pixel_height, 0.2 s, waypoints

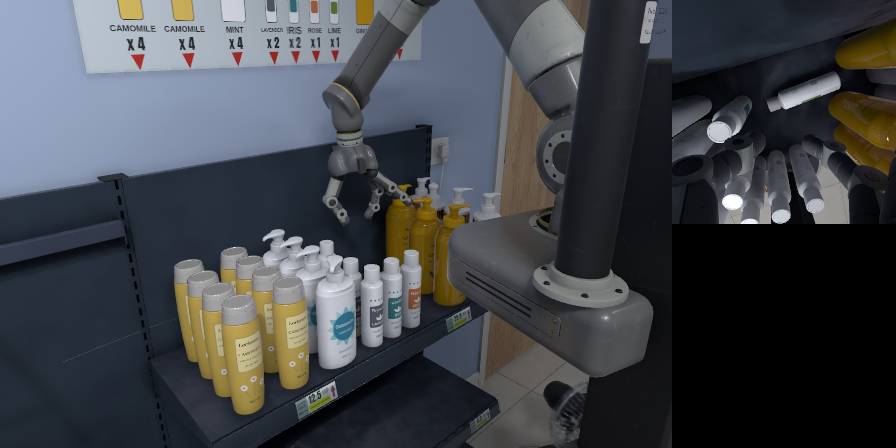R 40 360 1094, 7 99 9, 93 -10 35, 39, tips 0 -32 176, 30 122 159, 0 30 178, -30 125 157. Base. Camera 601, -1 33 94, 100 3 0

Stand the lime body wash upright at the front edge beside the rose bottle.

R354218227500514500501t500500500i500504496m500500500r500499501 B500500500
